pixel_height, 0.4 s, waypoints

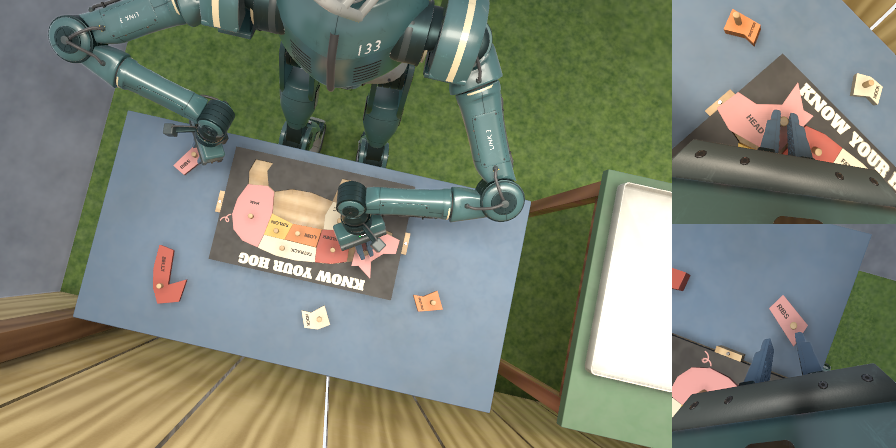R -330 1161 268, -42 90 -13, -31 0 95, 32. L 79 1164 21, 20 83 -52, -93 0 -35, 11. Base. Camera 1245, 1 100 8, 100 -1 0

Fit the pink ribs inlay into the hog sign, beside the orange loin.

R194150062500508500500 L360247056501492500495 B500500500
